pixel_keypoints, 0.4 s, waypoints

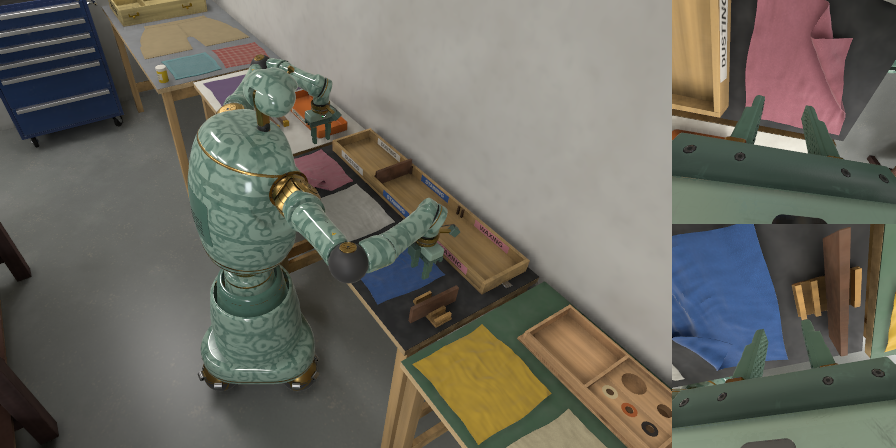R 244 131 1393, 0 73 68, 49 59 -64, 42. L -57 -325 1823, -1 73 68, -86 35 -38, 46. Base. Camera 1155, 1 -73 -68

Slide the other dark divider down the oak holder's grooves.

R595555457582587460596610459 L484329500477375500492367500 B500500500
